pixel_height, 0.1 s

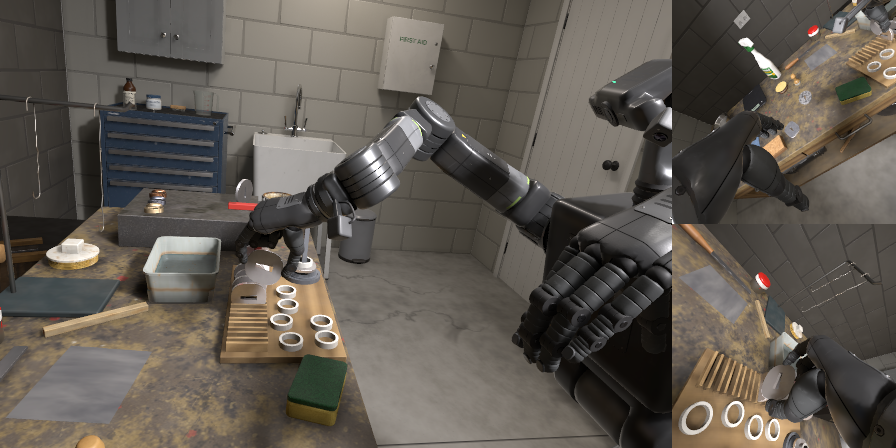R -79 287 624, -17 94 29, -98 -19 4, 36, tips 16 12 125, 14 81 125, 7 45 63, -10 42 56, -22 41 51. L 232 173 301, 0 100 0, 99 0 16, 96, tips 15 12 123, 21 -106 124, 4 -106 125, -13 -107 122, -28 -104 102. Base. Camera 411, 4 32 95, 99 -12 0

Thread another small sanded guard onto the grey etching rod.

R274244145480517514485t499519498i502482498m500500500r500500500l500501499 L593338238500500500500 B500500500
